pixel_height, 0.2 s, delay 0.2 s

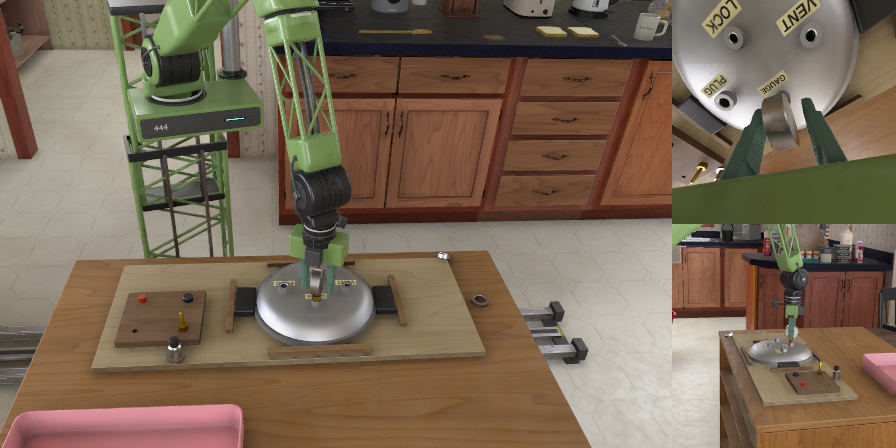R -3 790 937, 0 100 0, 96 0 -28, 43. Base. Camera 889, 2 55 83, 100 -4 0

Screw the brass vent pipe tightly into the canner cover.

R312264162500490500500 B500500500
